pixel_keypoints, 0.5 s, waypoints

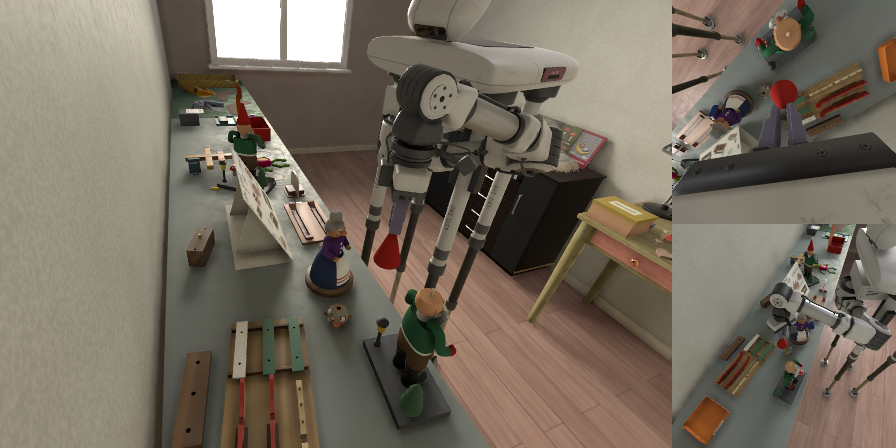R 106 0 590, -9 83 55, -10 54 -83, 10. Base. Camera 716, 9 -83 -55

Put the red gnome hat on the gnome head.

R615417469595506469597519476 B500500500
